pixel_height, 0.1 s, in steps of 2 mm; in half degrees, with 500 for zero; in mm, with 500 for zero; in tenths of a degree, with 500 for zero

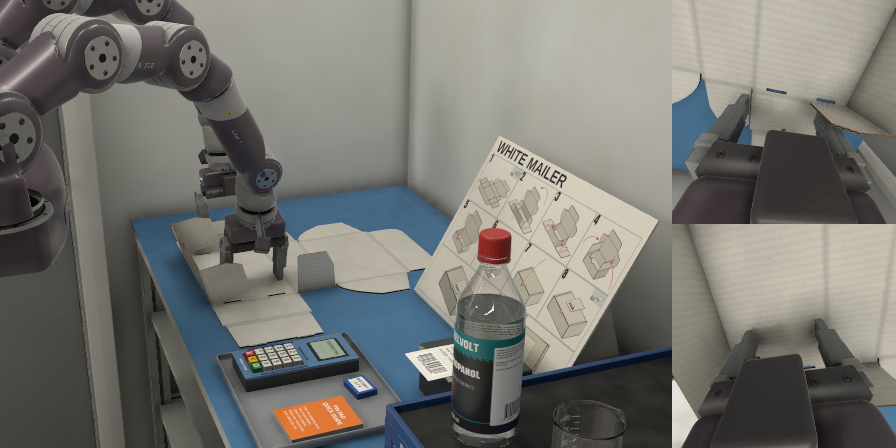R -151 696 1528, -10 97 24, 93 0 38, 84. L -202 677 1696, 7 99 -9, -93 3 -36, 94. Base. Camera 1494, 0 37 93, 100 1 0

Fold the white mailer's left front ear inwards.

R251281392500500501501 L232238407498500508500 B500500500
